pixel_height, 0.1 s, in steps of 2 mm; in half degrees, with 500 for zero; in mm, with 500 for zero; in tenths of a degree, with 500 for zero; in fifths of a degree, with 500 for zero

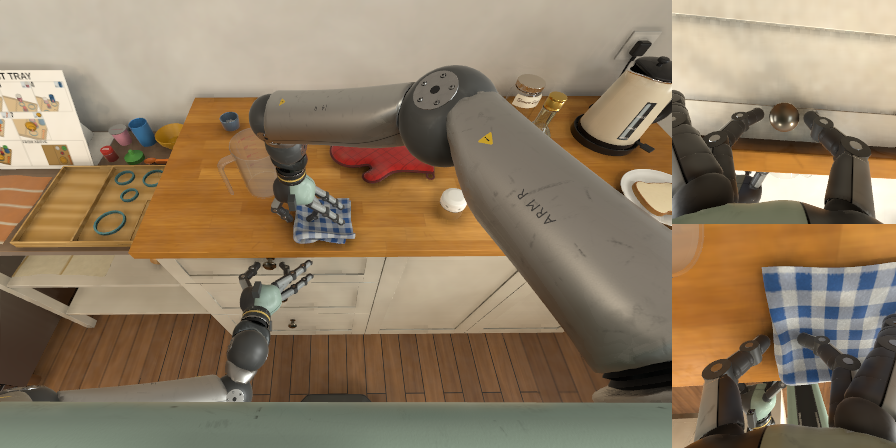R -89 615 449, 1 100 1, 100 -1 1, 31, tips 0 -26 145, 23 102 129, 0 23 145, -23 102 129. L -168 705 357, 0 34 94, -100 1 0, 46, tips 0 33 145, 23 -103 129, 0 -31 147, -23 -102 129. Base. Head 0 55. Camera 1543, 0 82 57, 100 0 0

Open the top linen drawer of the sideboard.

R298217463500500501496t500504500i500499501m500497501r500500500 L268266419500500500492t500494500i500500500m500505500r500500500 B500500500
